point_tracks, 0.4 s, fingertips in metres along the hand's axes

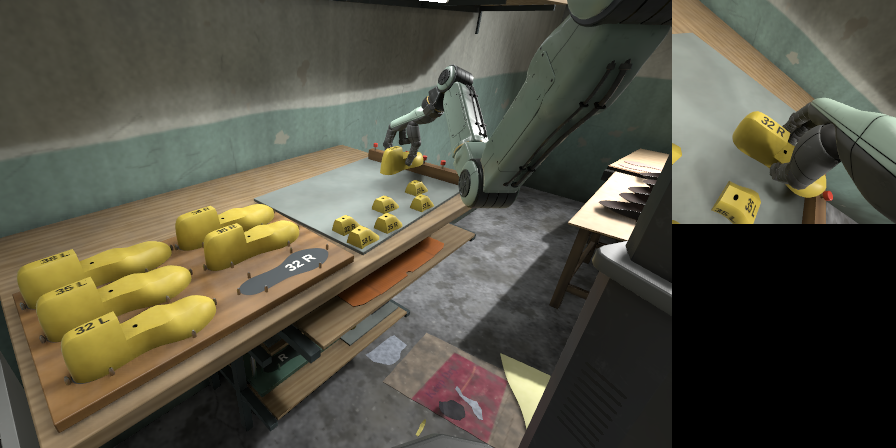R 199 -202 1099, -2 87 49, -73 -35 59, 36, tips 19 29 148, 31 84 150, 8 85 149, -13 50 71. Base. Camera 444, 2 -88 -48
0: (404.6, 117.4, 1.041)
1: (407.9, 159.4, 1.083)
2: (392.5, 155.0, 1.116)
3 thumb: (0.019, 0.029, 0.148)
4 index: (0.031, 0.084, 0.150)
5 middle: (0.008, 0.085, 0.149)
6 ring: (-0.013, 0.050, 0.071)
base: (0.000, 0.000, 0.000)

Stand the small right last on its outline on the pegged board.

0: (397.2, 102.4, 0.964)
1: (398.8, 147.7, 1.011)
2: (386.7, 144.5, 1.035)
3 thumb: (0.023, 0.065, 0.136)
4 index: (0.029, 0.065, 0.145)
5 middle: (0.007, 0.068, 0.143)
6 ring: (-0.013, 0.051, 0.068)
